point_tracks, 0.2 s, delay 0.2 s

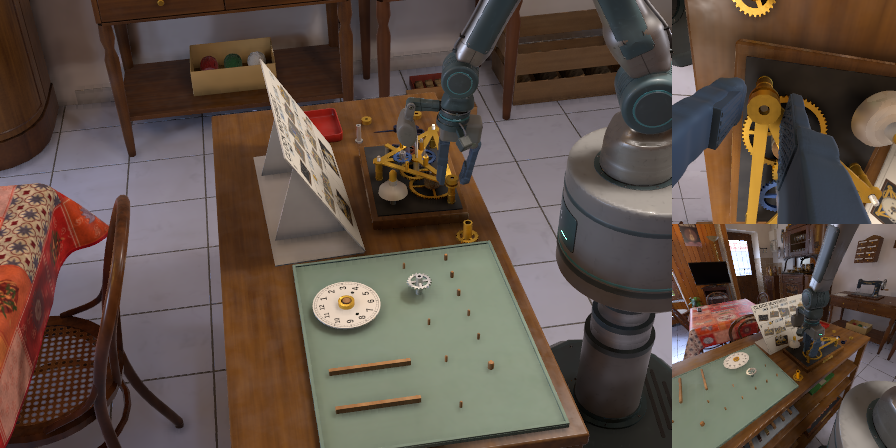R 234 -101 1980, -5 79 61, -100 -7 1, 31. Base. Camera 1242, -5 -79 -61
0: (451.0, 128.3, 1.907)
1: (455.7, 176.8, 1.980)
2: (431.9, 175.1, 1.981)
base: (0.000, 0.000, 0.000)

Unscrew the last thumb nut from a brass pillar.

0: (452.8, 129.8, 1.908)
1: (455.7, 180.4, 1.975)
2: (437.5, 169.5, 2.002)
